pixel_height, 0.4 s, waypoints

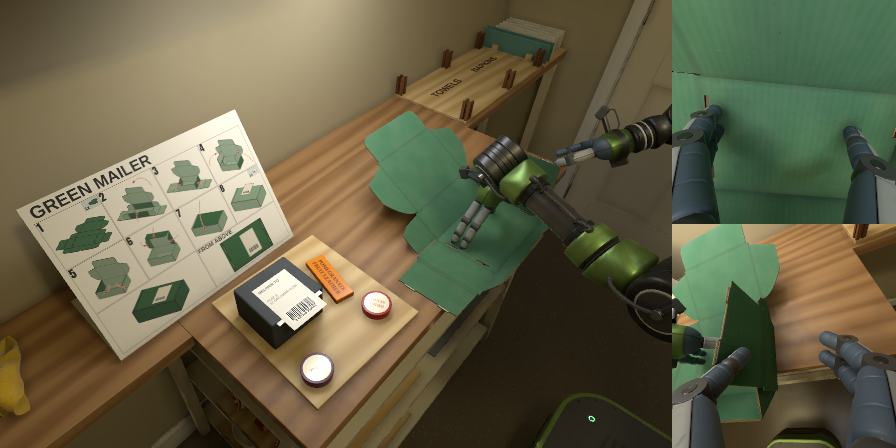R 512 594 856, -65 64 40, 67 24 70, 75, tips 0 -46 145, 12 46 147, -12 46 147. L 329 703 759, -11 99 8, 66 2 75, 126, tips 0 76 145, 12 -74 147, -12 -75 146. Base. Camera 720, 1 68 73, 100 -1 0

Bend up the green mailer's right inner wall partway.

R559154124514488495502t500498500i500500500m500500500 L475228004500500500491t500496501m500515505 B500500500
